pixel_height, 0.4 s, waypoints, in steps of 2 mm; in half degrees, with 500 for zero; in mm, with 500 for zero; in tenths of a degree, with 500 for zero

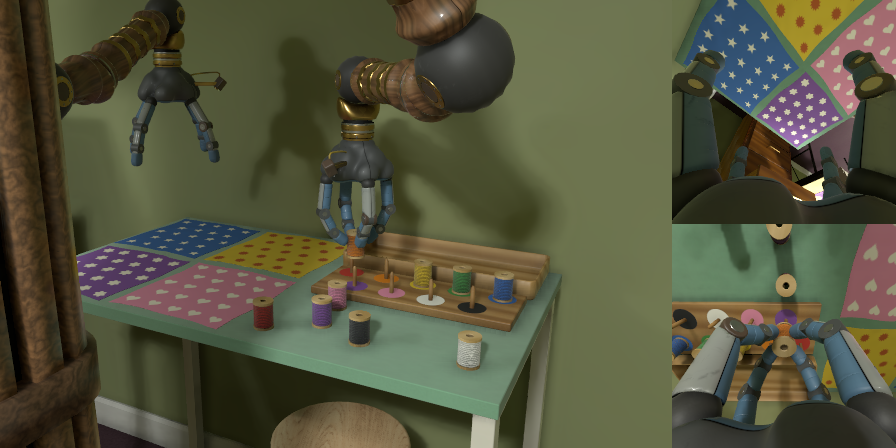R 39 333 1123, 0 100 -1, -31 1 95, 28, tips 0 -24 177, 24 0 178, 0 24 177, -24 0 178. L -355 216 1371, 0 100 0, 89 0 -45, 195, tips 0 110 179, 110 0 179, 0 -110 179, -110 0 179. Base. Camera 1232, 0 27 96, 100 0 0

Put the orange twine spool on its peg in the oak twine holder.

R386234443501500500485t500508496i485500492m499487494r516500492 L172150508 B500500500
